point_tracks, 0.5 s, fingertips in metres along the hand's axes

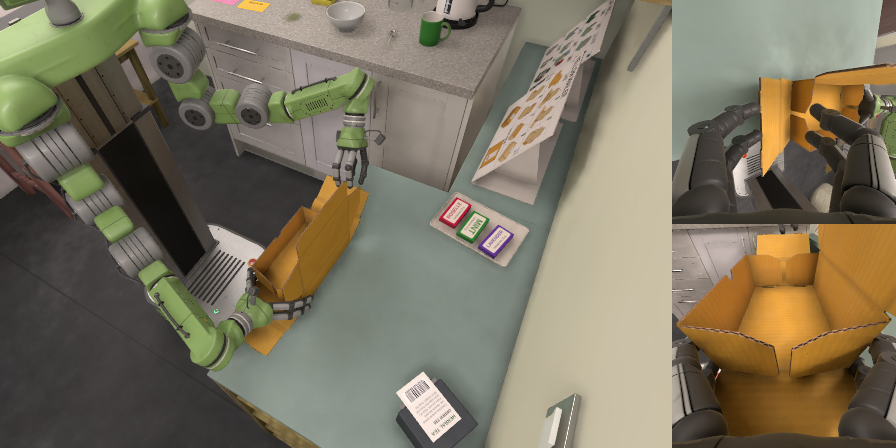R -143 164 1067, 50 -43 76, 85 40 -33, 126, tips 18 -88 137, 18 90 136, -18 85 138, -18 -85 139. L 40 -122 1138, -6 95 31, -46 25 -85, 55, tips 18 36 146, 18 -35 147, -18 -34 146, -18 35 146. Base. Camera 976, -4 -59 -81
0: (251.4, 312.1, 0.977)
1: (259.1, 272.8, 1.092)
2: (303.9, 297.8, 1.043)
3 thumb: (0.018, -0.088, 0.137)
4 index: (0.018, 0.090, 0.136)
5 middle: (-0.018, 0.085, 0.138)
6 ring: (-0.018, -0.085, 0.139)
10: (352.3, 136.4, 1.101)
11: (343.3, 181.9, 1.106)
12: (354.7, 177.7, 1.170)
13 thumb: (0.018, 0.036, 0.146)
14 index: (0.018, -0.035, 0.147)
15 middle: (-0.018, -0.034, 0.146)
16 ring: (-0.018, 0.035, 0.146)
base: (0.000, 0.000, 0.000)

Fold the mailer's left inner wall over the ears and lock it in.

0: (251.8, 311.8, 0.978)
1: (259.4, 272.5, 1.093)
2: (304.2, 297.5, 1.044)
3 thumb: (0.018, -0.086, 0.137)
4 index: (0.018, 0.086, 0.138)
5 middle: (-0.018, 0.082, 0.141)
6 ring: (-0.018, -0.083, 0.140)
10: (370.7, 138.8, 1.203)
11: (355.6, 176.5, 1.180)
12: (363.4, 179.2, 1.251)
13 thumb: (0.018, 0.037, 0.146)
14 index: (0.018, -0.036, 0.147)
15 middle: (-0.018, -0.036, 0.147)
16 ring: (-0.018, 0.036, 0.146)
